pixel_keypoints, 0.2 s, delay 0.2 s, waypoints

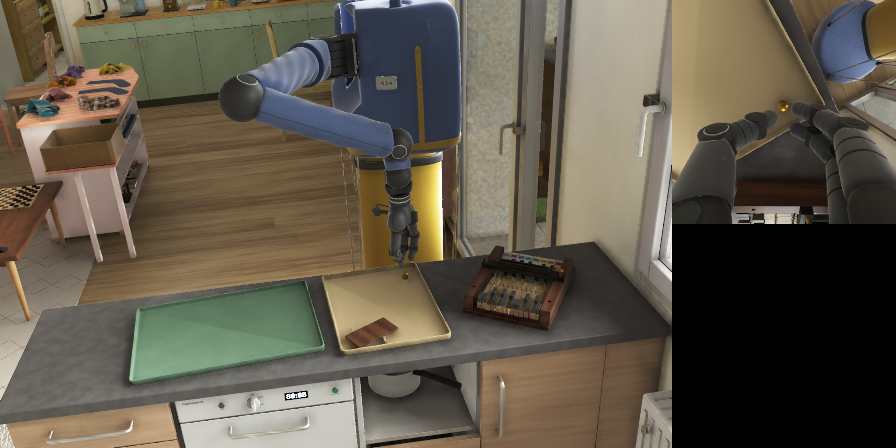R 198 95 2094, 10 88 47, 47 -46 75, 17, tips 0 -20 176, 15 19 178, -15 19 178. Base. Camera 1131, -8 -89 -45

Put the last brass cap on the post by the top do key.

R565503505565560506569553503t500499500i500500500m500500500 B500500499
